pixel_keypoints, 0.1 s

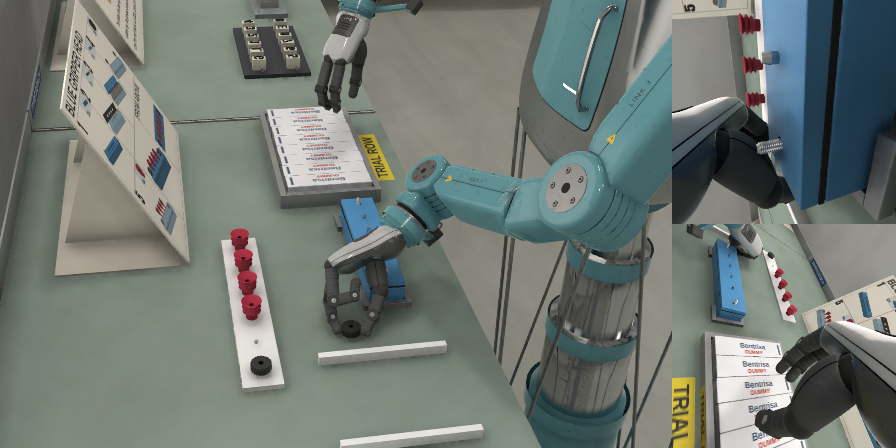R 12 -213 1578, -3 84 54, -53 45 -72, 46, tips 15 16 124, 21 77 125, 4 77 125. L 19 135 1256, -8 97 -21, 100 7 -6, 12, tips 15 -26 124, 15 -63 125, 7 -44 63. Base. Camera 805, 3 -84 -54

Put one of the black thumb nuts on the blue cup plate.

R509209500517299501495322499t500500500i500500499m500500500 L520519500527651500499647500t500502500i500498500m500500500
